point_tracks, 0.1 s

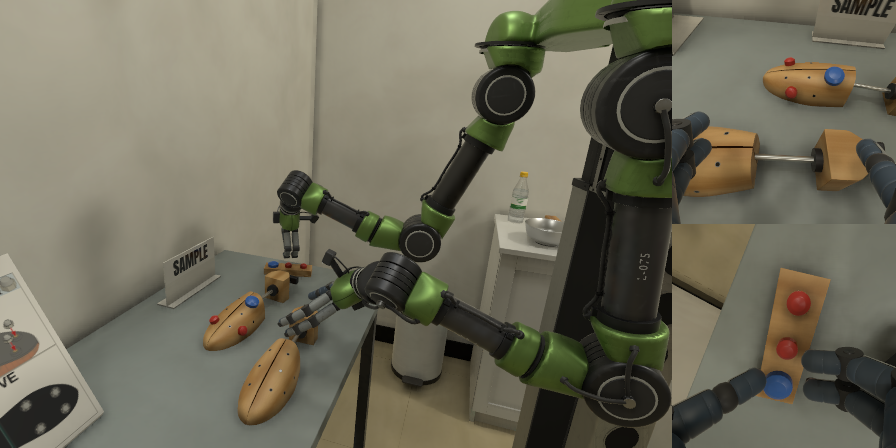R -142 88 1239, -7 92 38, 27 38 -88, 25, tips 0 -21 130, 12 21 131, -12 20 130. L -67 170 835, -81 43 39, 30 -27 91, 117, tips 0 68 145, 12 -67 147, -12 -66 146. Base. Camera 543, 5 -95 -32
0: (288.3, 215.0, 1.193)
1: (285.7, 249.4, 1.259)
2: (288.3, 256.2, 1.219)
3: (0.000, -0.021, 0.130)
4: (0.012, 0.021, 0.131)
5: (-0.012, 0.020, 0.130)
10: (351.5, 286.3, 0.787)
11: (313.5, 293.9, 0.897)
12: (287.6, 325.7, 0.772)
13: (0.000, 0.068, 0.145)
14: (0.012, -0.067, 0.147)
15: (-0.012, -0.066, 0.146)
base: (0.000, 0.000, 0.000)

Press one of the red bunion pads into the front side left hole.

0: (288.5, 215.0, 1.193)
1: (285.9, 249.5, 1.258)
2: (288.5, 256.3, 1.218)
3: (0.000, -0.022, 0.130)
10: (351.3, 286.4, 0.787)
11: (313.4, 293.9, 0.897)
12: (287.5, 325.8, 0.772)
